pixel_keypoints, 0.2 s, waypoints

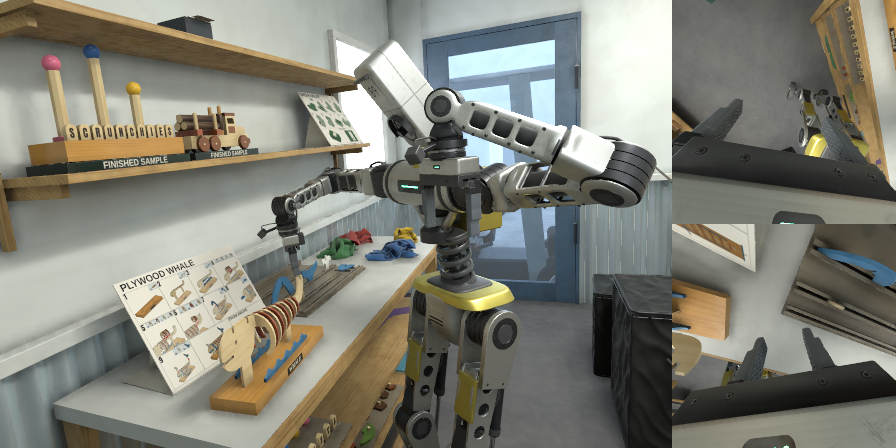R -131 145 1446, 16 97 20, -19 -16 97, 50. L 207 2 810, 9 98 18, -41 -13 90, 110. Base. Camera 553, -9 -98 -18

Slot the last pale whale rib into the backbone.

R454519525460576524461566524 B500500500
